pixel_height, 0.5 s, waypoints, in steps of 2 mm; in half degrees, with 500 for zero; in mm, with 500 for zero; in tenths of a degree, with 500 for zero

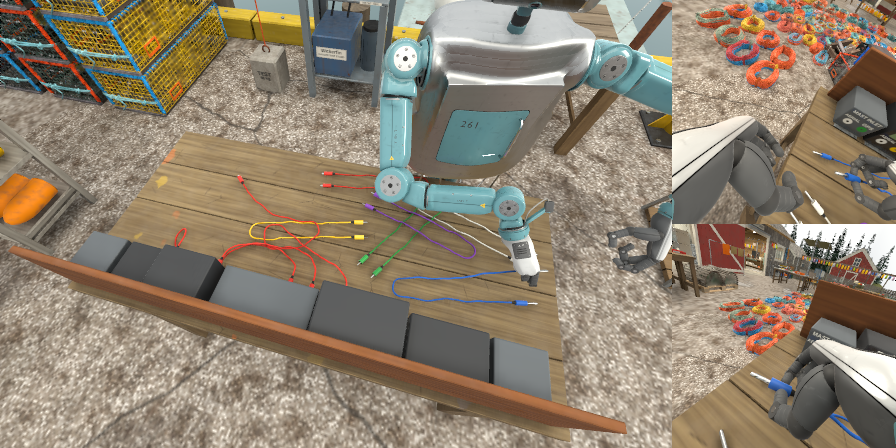R 490 764 298, 45 89 -4, -7 0 -100, 2, tips 18 34 106, 18 57 108, 7 45 63. L 657 691 319, -82 56 5, -34 -56 76, 14, tips 17 -26 106, 17 -68 108, 7 -43 74. Base. Camera 1672, -2 86 51, 100 3 0

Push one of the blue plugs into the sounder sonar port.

R526272454500500500498t501511494i502489495m500499501 L607252491500500500501t500500500i500500500m500500500 B491442478
